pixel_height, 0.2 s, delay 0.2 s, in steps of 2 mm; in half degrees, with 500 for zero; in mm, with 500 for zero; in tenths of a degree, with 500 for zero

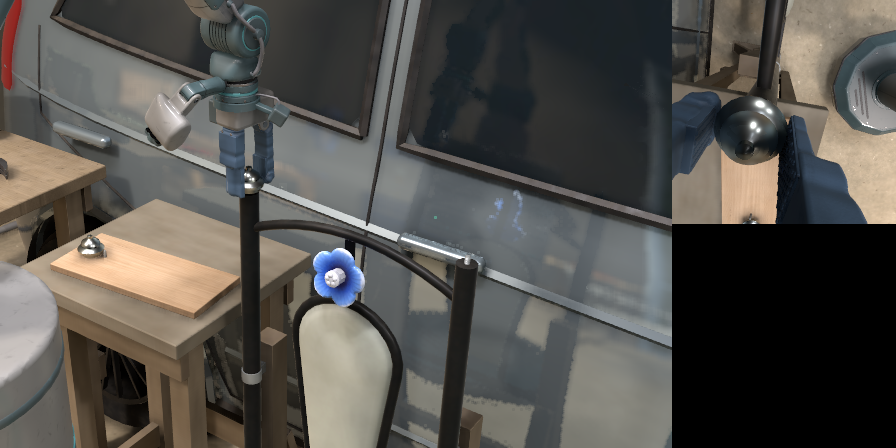R -133 627 1327, 0 100 -1, -64 -1 -77, 46. Base. Camera 1623, 1 46 89, 100 -3 0

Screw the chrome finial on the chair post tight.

R233181497500608499490 B500500500
